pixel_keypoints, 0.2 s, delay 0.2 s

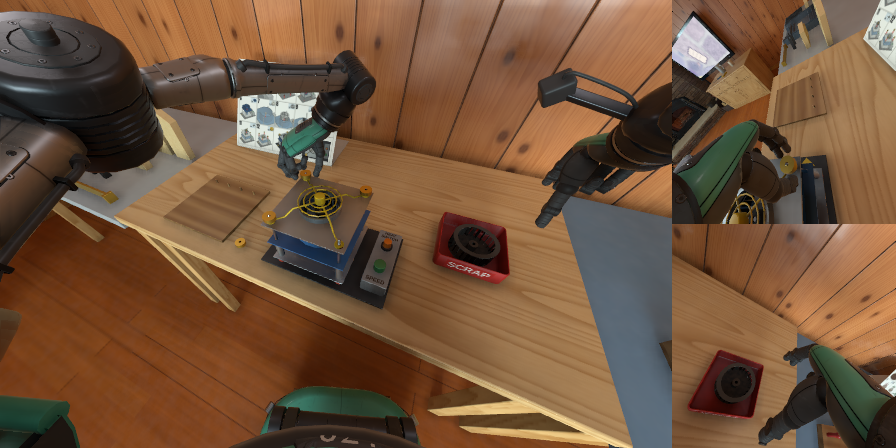R 350 -41 367, 1 66 75, 63 -59 51, 96, tips 15 -12 123, 23 106 124, 6 106 126, -10 40 66, -22 39 60. L -72 -122 527, 2 65 76, 100 -2 -1, 33, tips 15 -23 124, 24 -71 125, 6 -71 125, -10 -40 66, -21 -39 59. Base. Head 4 41. Camera 481, -1 -66 -75

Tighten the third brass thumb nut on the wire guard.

R779354500t500500500i500500500m500501500r500500500l500500500 L462347500480416519457429480t500501500i500499500m500500500r500500500l499500500 B500500500
